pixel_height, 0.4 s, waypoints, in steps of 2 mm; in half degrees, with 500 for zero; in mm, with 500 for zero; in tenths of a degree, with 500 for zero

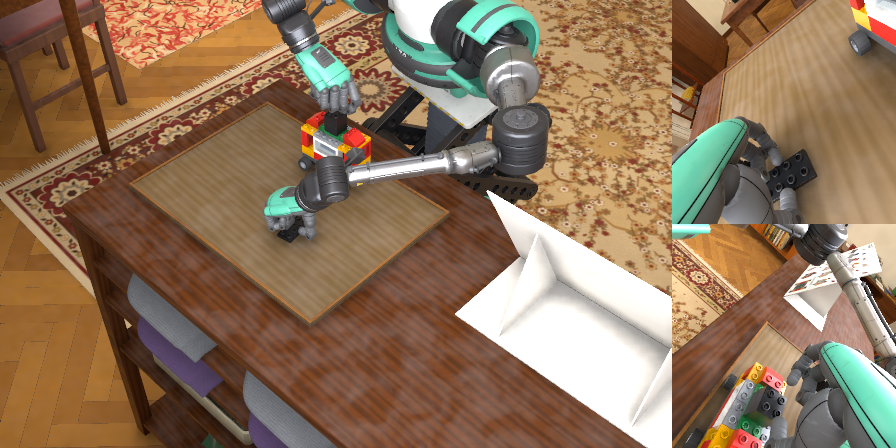R -12 985 1313, 0 100 0, 76 0 -65, 22, tips 16 21 107, 17 72 108, 7 44 74, -10 40 66, -21 39 59. L -93 1141 1137, 0 100 0, 82 0 -57, 15, tips 17 -25 107, 17 -67 108, 6 -44 66, -10 -40 58, -21 -40 53. Base. Camera 1969, -1 70 71, 100 1 0

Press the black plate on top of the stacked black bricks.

R326087496500500500501t500500500i500499500m500500500r500500499l500500500 L293213432500500500485t500495498i501506498m500499496r499498498l500499499 B501500500
